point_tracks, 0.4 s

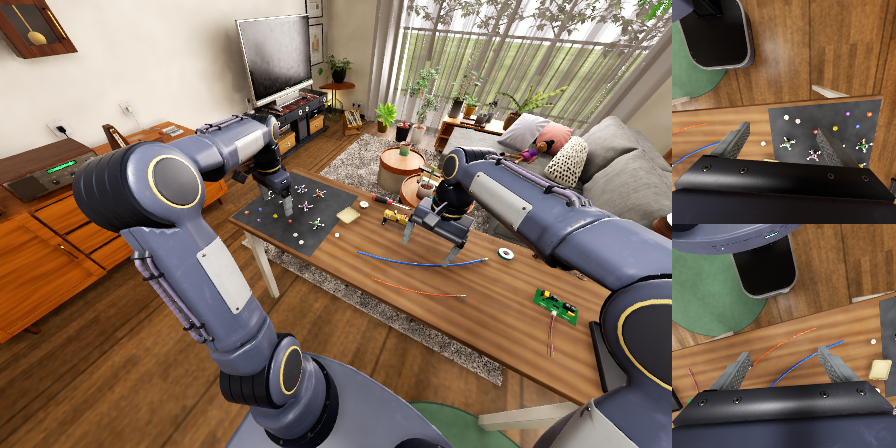R 220 62 551, -8 73 67, -77 -48 43, 96. L -179 -62 676, -2 69 73, -77 -48 43, 96. Camera 735, 2 -69 -72
0: (444.8, 210.8, 0.470)
1: (447.8, 261.4, 0.526)
2: (403.5, 236.5, 0.576)
10: (267.8, 168.2, 0.589)
11: (263.6, 194.4, 0.701)
12: (288.7, 211.3, 0.652)

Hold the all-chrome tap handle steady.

0: (416.6, 213.1, 0.545)
1: (405.6, 259.5, 0.589)
2: (384.5, 235.5, 0.644)
10: (279.5, 174.0, 0.642)
11: (282.0, 199.4, 0.749)
12: (289.1, 211.5, 0.709)
